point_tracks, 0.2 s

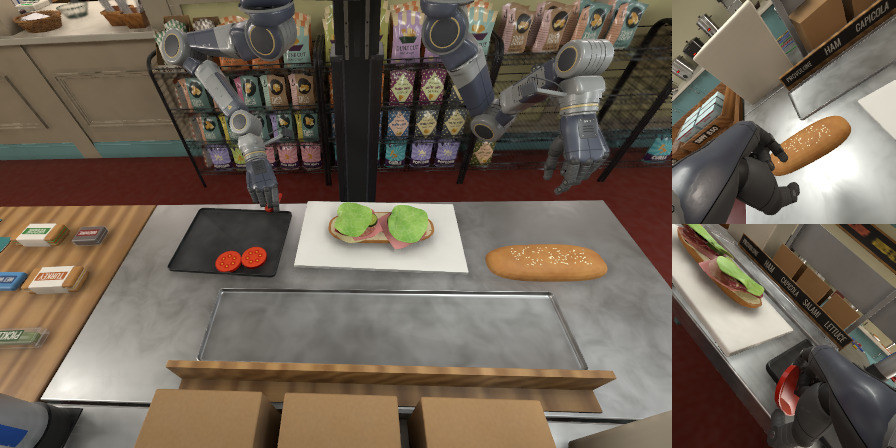R -168 -46 873, 13 82 56, 30 50 -81, 25, tips 15 18 110, 16 73 109, 6 44 72, -10 41 64, -21 39 57. L 470 -91 670, 5 67 74, -4 -74 67, 18, tips 15 -24 124, 15 -69 125, 6 -43 74, -10 -40 66, -21 -39 60. Base. Camera 617, -5 -67 -74
0: (263.8, 167.2, 0.806)
1: (273.8, 202.9, 0.892)
2: (276.1, 210.4, 0.855)
3: (0.015, 0.018, 0.110)
4: (0.016, 0.073, 0.109)
5: (0.006, 0.044, 0.072)
6: (-0.010, 0.041, 0.064)
7: (-0.021, 0.039, 0.057)
10: (583.3, 131.5, 0.581)
11: (548.8, 175.3, 0.683)
12: (557.6, 186.7, 0.658)
13: (0.015, -0.024, 0.124)
14: (0.015, -0.069, 0.125)
15: (0.006, -0.043, 0.074)
16: (-0.010, -0.040, 0.066)
17: (-0.021, -0.039, 0.060)
base: (0.000, 0.000, 0.000)

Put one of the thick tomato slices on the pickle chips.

0: (263.8, 167.2, 0.806)
1: (274.2, 204.4, 0.884)
2: (275.6, 208.7, 0.862)
3: (0.016, 0.027, 0.106)
4: (0.017, 0.067, 0.106)
5: (0.006, 0.044, 0.069)
6: (-0.010, 0.041, 0.061)
7: (-0.020, 0.040, 0.055)
10: (583.4, 131.5, 0.581)
11: (548.9, 175.4, 0.683)
12: (557.6, 186.6, 0.658)
14: (0.015, -0.070, 0.125)
16: (-0.010, -0.040, 0.065)
